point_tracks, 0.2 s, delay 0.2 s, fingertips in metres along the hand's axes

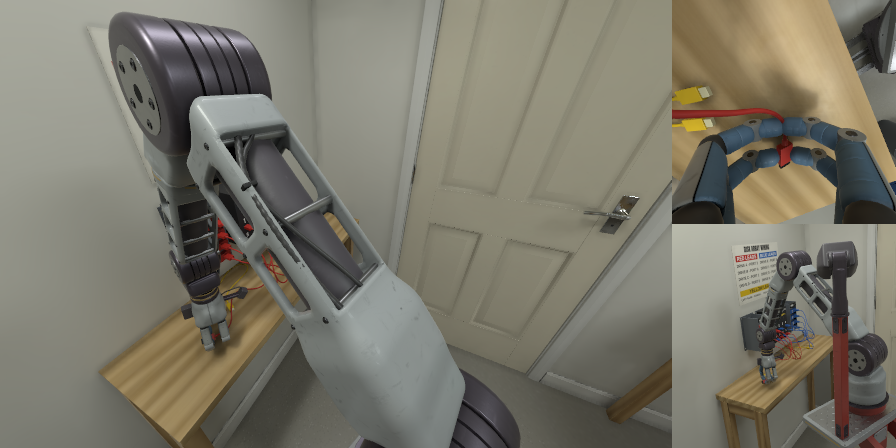R -311 296 627, -5 87 49, 52 44 -73, 0, tips 18 -6 129, 18 4 129, -18 14 131, -18 -13 129. Base. Camera 1414, 0 -86 -51
0: (207.3, 303.3, 0.569)
1: (216.3, 332.7, 0.635)
2: (217.4, 338.6, 0.620)
3 thumb: (0.018, -0.006, 0.129)
4 index: (0.018, 0.004, 0.129)
5 middle: (-0.018, 0.014, 0.131)
6 ring: (-0.018, -0.013, 0.129)
base: (0.000, 0.000, 0.000)

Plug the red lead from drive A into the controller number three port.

0: (211.1, 310.8, 0.569)
1: (220.5, 339.1, 0.635)
2: (221.9, 345.1, 0.621)
3 thumb: (0.019, 0.006, 0.121)
4 index: (0.018, -0.013, 0.117)
5 middle: (-0.018, -0.008, 0.116)
6 ring: (-0.018, 0.007, 0.118)
